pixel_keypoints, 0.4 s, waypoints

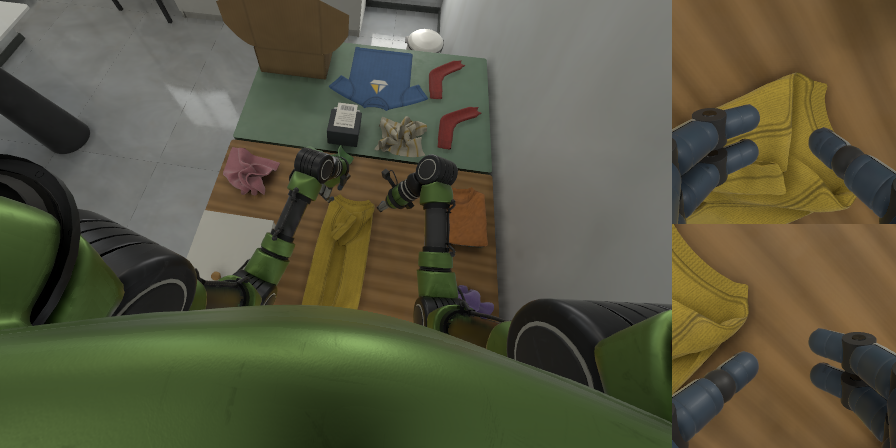R 174 -83 859, -7 -2 100, 76 -65 5, 30, tips 0 -24 146, 12 23 147, -12 23 147. L -4 -108 869, -1 36 93, 73 -63 25, 29, tips 0 24 145, 12 -23 147, -12 -23 146. Base. Camera 871, 0 -35 -94

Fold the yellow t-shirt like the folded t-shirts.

R564457496545470496559452496t500500500i500500500m500500500 L497422496501445495493457498t500500500i500500499m500500500 B500500500
